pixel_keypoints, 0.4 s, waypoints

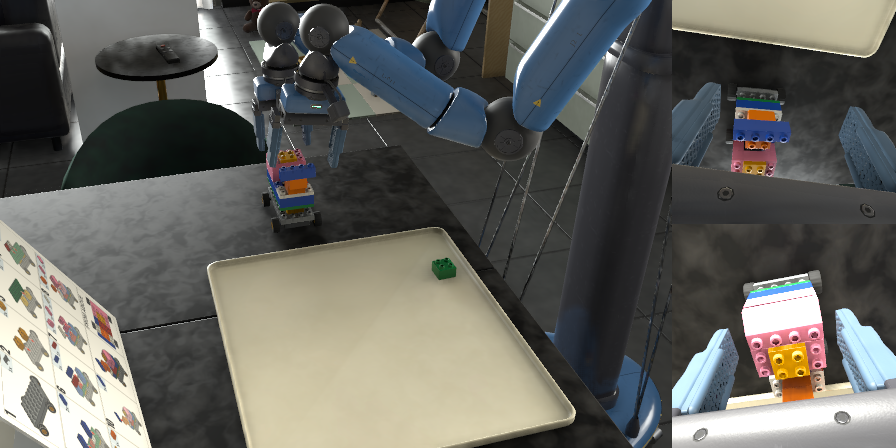R -99 -160 1476, 0 85 53, 97 -14 22, 78. L -55 -111 1292, -17 81 56, -95 1 -31, 94. Base. Camera 1542, -1 -85 -53

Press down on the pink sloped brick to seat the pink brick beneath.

R444303510422396510472386510 L477302500 B500500500
